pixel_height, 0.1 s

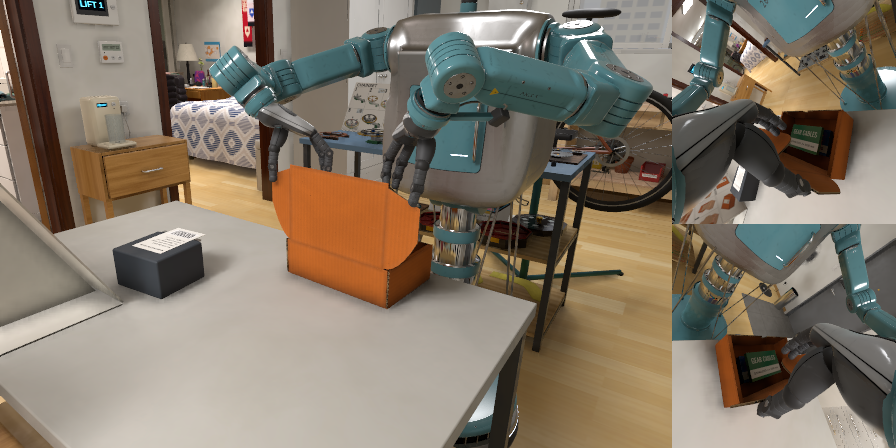R -70 217 891, 6 99 -15, 100 -6 1, 82, tips 14 -3 124, 21 94 126, 5 94 125. L 112 206 746, -16 99 -1, 24 3 -97, 84, tips 12 5 123, 21 -94 126, 4 -93 125. Base. Camera 415, 0 34 94, 100 -1 0

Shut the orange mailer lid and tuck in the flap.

R300178189497518506485t502505501m499499500 L398199188498483502485t503492501i500501500m500500500 B500500500
